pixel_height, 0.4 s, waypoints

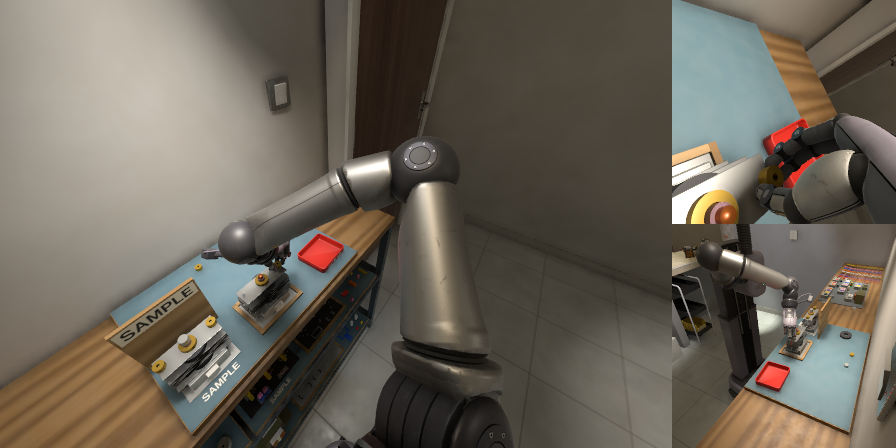R -141 464 369, 1 100 -1, 24 1 97, 12, tips 13 27 104, 20 52 105, 5 51 105, -9 36 47. Base. Camera 584, 0 67 74, 100 0 0

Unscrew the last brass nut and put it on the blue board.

R277263120500393501488t500511497i499496499m500496498r500500500 B499500501
